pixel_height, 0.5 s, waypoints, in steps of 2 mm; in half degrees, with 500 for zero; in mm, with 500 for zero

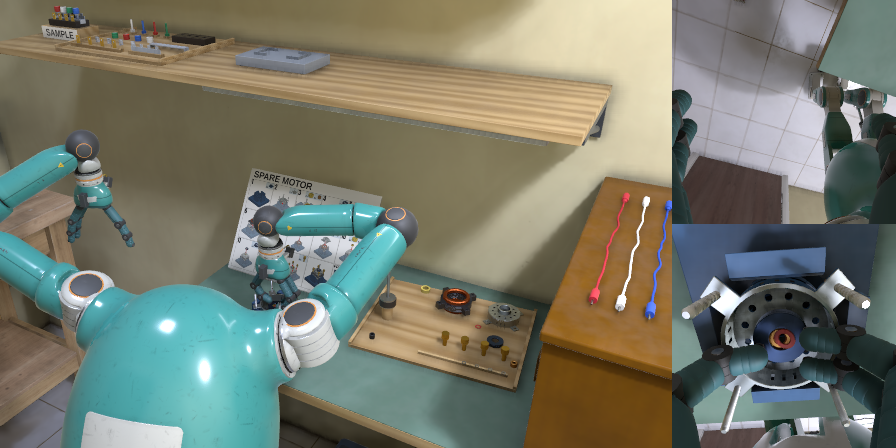R -152 894 1280, 2 100 0, 87 -2 -49, 20, tips 0 -19 130, 12 18 131, -12 18 131. L -565 720 1312, 0 100 0, 98 0 -22, 126, tips 0 75 145, 12 -74 147, -12 -74 147. Camera 1815, 0 46 89, 100 0 0

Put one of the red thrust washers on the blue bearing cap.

R268287483504494499554t500471514i500531516m500531516 L100237547
